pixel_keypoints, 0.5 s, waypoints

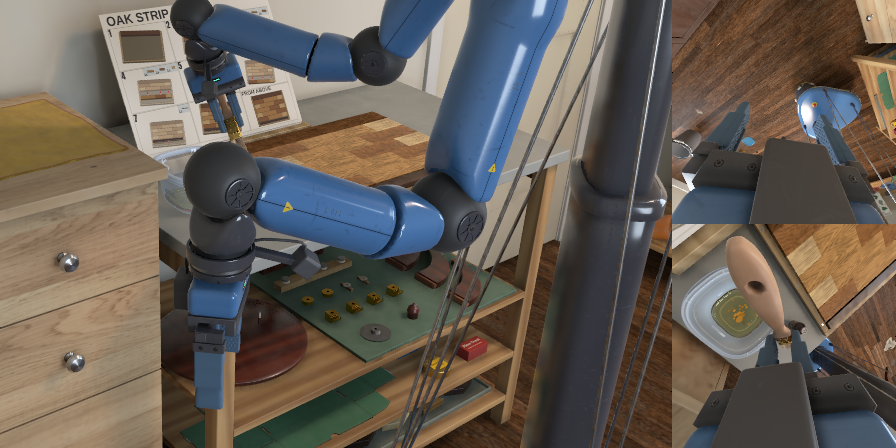R -195 -189 1768, 21 71 67, 94 -34 8, 22. L -127 155 1043, -7 89 45, 7 -45 89, 94. Base. Camera 1626, 7 -89 -45

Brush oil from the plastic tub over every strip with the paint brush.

R356241508371321511380322504 L384569500 B500500500
